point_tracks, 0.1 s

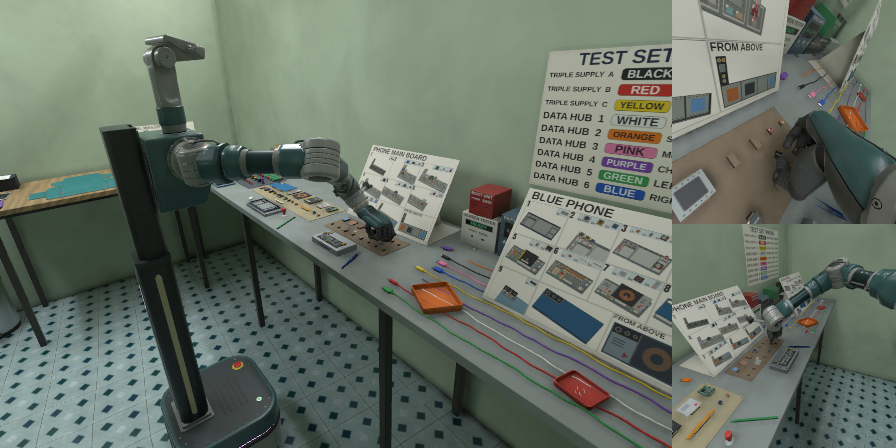R 153 63 1256, 11 91 40, 84 12 -52, 4, tips 18 33 107, 18 61 108, 6 44 74, -10 40 66, -22 39 60. Base. Camera 565, -5 -92 -39
0: (377.7, 208.8, 1.209)
1: (376.8, 240.9, 1.263)
2: (383.3, 242.0, 1.250)
3: (0.018, 0.033, 0.107)
4: (0.018, 0.061, 0.108)
5: (0.006, 0.044, 0.074)
6: (-0.010, 0.040, 0.066)
7: (-0.022, 0.039, 0.060)
base: (0.000, 0.000, 0.000)

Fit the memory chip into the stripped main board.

0: (377.9, 209.9, 1.211)
1: (377.0, 241.9, 1.265)
2: (383.5, 243.1, 1.252)
5: (0.006, 0.044, 0.075)
6: (-0.010, 0.040, 0.067)
7: (-0.021, 0.039, 0.059)
